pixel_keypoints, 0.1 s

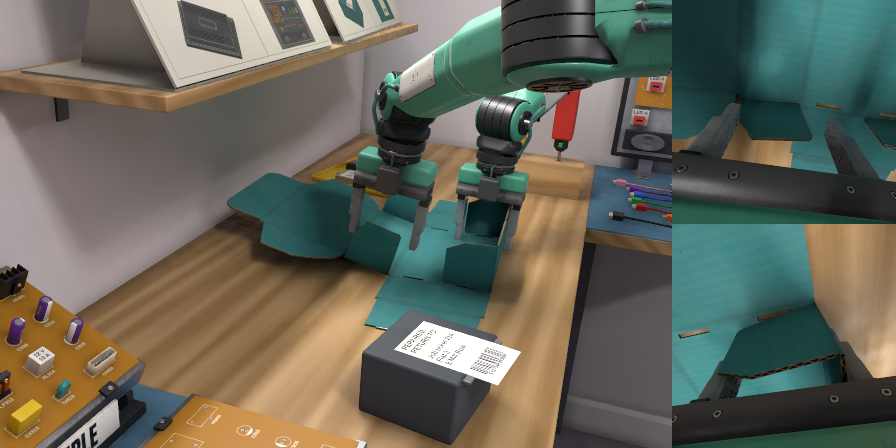R 256 23 1241, -9 94 32, 93 20 -32, 75. L 73 13 1086, -15 91 39, 92 27 -28, 86. Base. Camera 468, 5 -93 -36

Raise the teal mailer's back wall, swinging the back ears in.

R654432507619524505670538506 L572389492594513489533494489 B500500500
